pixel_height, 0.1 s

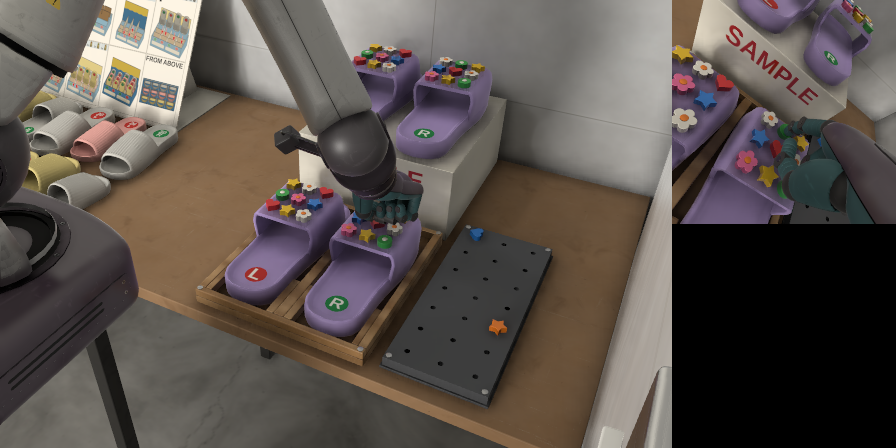R 54 574 749, -1 100 -2, 46 2 89, 0, tips 33 78 94, 30 117 118, 6 40 64, -10 38 58, -22 38 54. Base. Camera 656, 0 59 80, 100 0 0

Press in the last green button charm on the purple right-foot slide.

R374237078497500501500t500500500i499493503m500500500r500500500l500500500 B500500500
